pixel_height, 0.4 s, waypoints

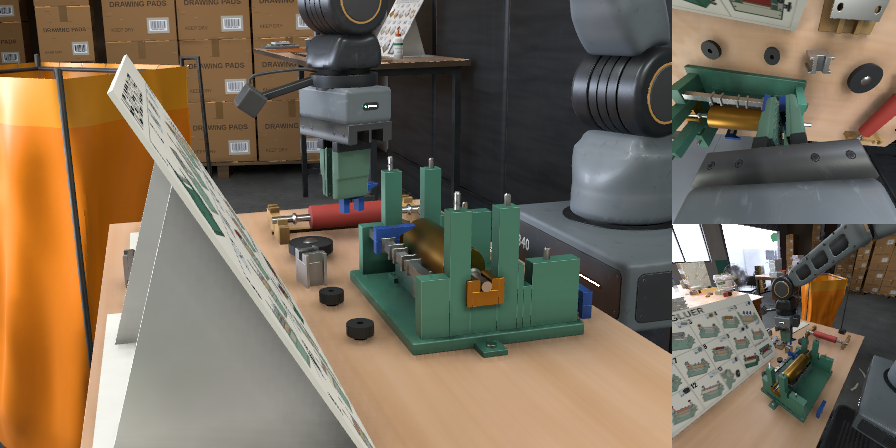R 5 173 829, -1 100 1, -54 -1 84, 9. Base. Camera 297, -1 25 97, 100 3 0

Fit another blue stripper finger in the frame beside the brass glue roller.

R386203114499536499491
